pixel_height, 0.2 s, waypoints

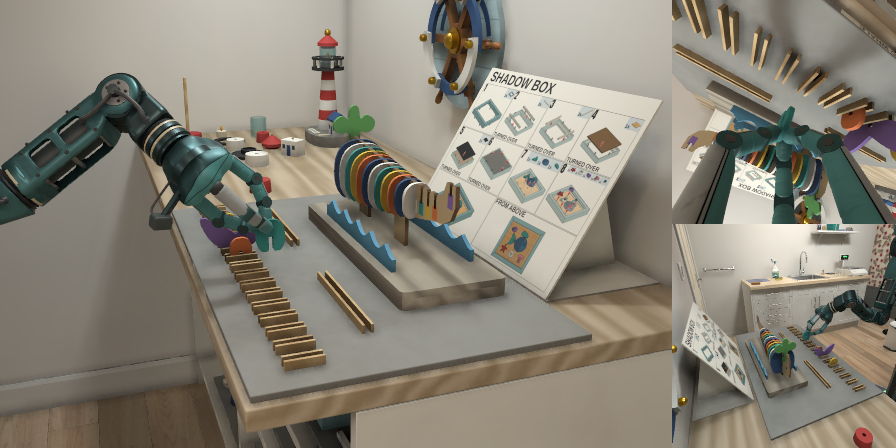R -106 311 943, 67 70 23, -33 0 95, 1, tips 0 -13 152, 5 3 150, -6 3 150. Base. Camera 406, 0 32 95, 100 0 0

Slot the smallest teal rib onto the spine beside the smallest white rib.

R293200125500500500518t500525485i476485480m525486479
